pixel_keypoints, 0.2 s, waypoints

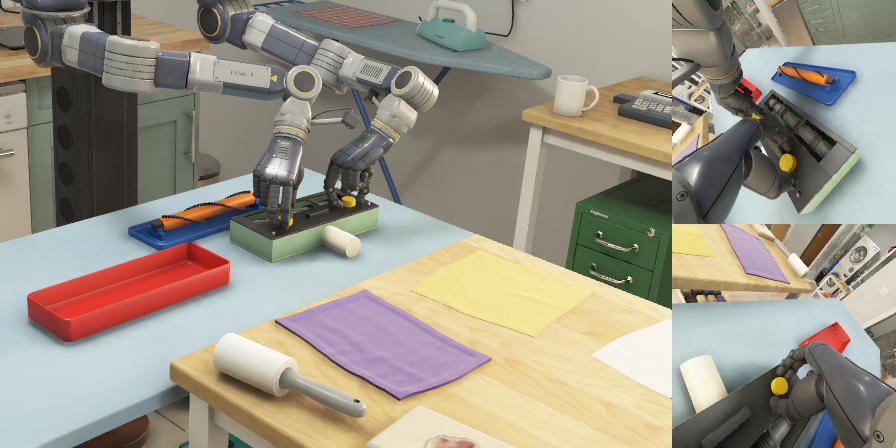R -91 -11 1844, -7 92 38, -25 35 -90, 31, tips 15 23 125, 24 69 125, 6 70 125, -10 40 66, -21 39 59. L 23 -47 1951, -7 92 38, 87 -13 47, 31, tips 15 -24 124, 24 -70 125, 7 -69 125, -10 -40 66, -22 -39 60. Base. Camera 768, 7 -92 -38

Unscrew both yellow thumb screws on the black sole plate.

R453393500452483498445496501t500504500i500498500m500497500r500500500l500500500 L516370500522459499500464501t500497500i500502500m500503500r500500500l501500499 B500500500
